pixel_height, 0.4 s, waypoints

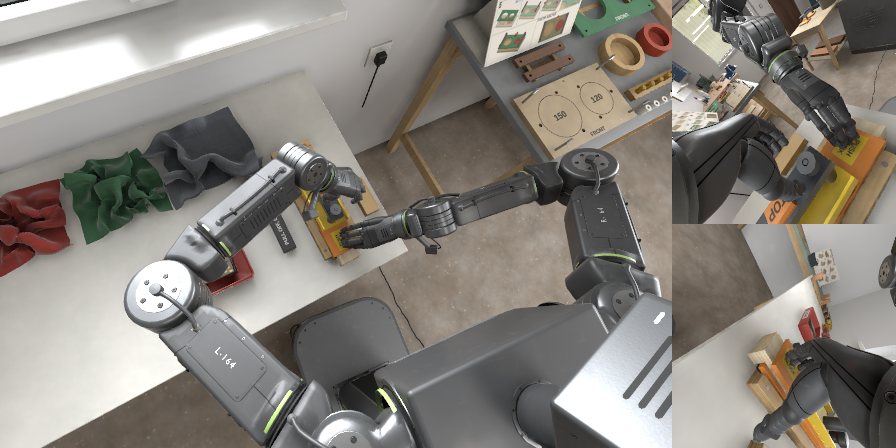R 189 813 210, -21 92 33, -88 -3 -48, 81, tips 12 -10 103, 18 92 103, 3 89 105, -11 90 102, -24 88 86. L 122 738 268, 0 100 0, -98 0 -17, 48, tips 13 -9 104, 18 -69 105, 3 -70 105, -11 -70 102, -23 -72 92. Base. Camera 866, 14 95 27, 99 -15 0

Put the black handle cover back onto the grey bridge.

R362234046502500497500t500500501i505497500m500500500r500500500l500500500 L321196168500490500501t499500500i500500500m500500500r500500500l500500500 B500500500
